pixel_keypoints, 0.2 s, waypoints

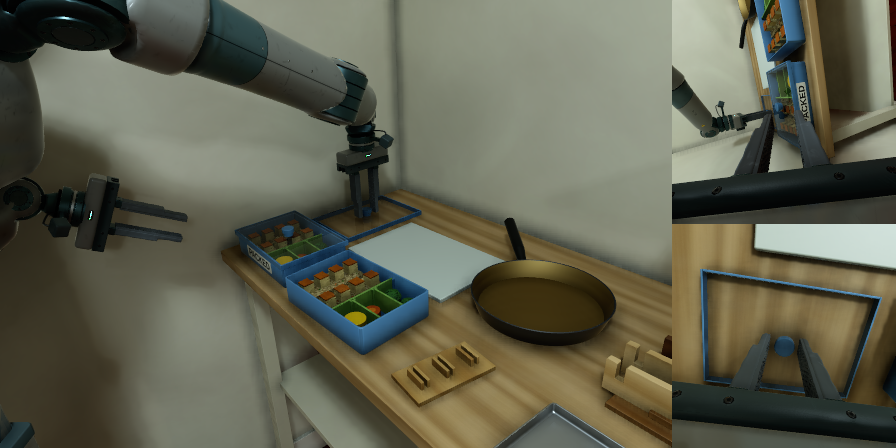R 80 -38 1257, 9 91 41, -83 30 -48, 40. L -305 6 924, 85 19 49, -30 94 18, 30. Base. Camera 512, -9 -91 -41

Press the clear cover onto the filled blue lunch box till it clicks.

R526412500538472500520482500 L275485500 B500500500
